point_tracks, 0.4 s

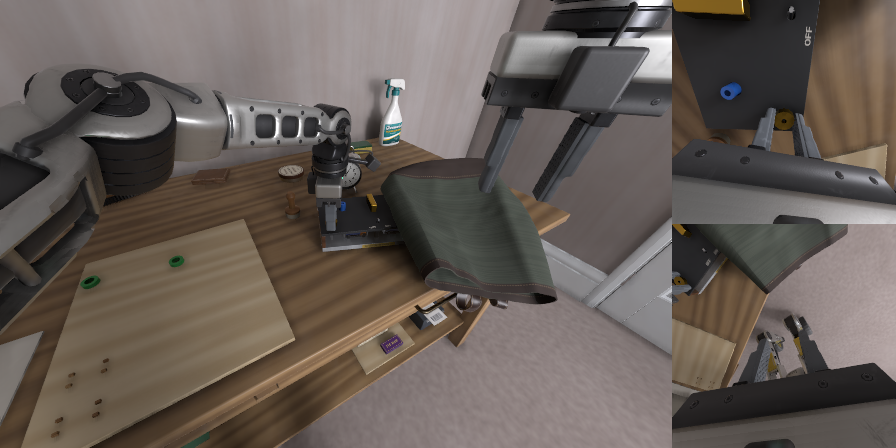R 185 -42 245, 0 79 62, 94 21 -27, 41. L -11 -8 541, 0 79 62, -6 62 -79, 25. Base. Head 0 38. Camera 1178, 0 -79 -61
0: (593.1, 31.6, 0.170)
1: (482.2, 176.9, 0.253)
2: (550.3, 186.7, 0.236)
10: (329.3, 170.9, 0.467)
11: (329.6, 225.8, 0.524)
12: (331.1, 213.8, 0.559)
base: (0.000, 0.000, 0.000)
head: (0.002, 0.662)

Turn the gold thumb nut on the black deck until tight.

0: (592.7, 31.2, 0.170)
1: (481.9, 176.6, 0.253)
2: (550.0, 186.4, 0.236)
10: (328.9, 171.0, 0.468)
11: (326.1, 221.3, 0.538)
12: (333.7, 218.4, 0.546)
head: (0.004, 0.662)
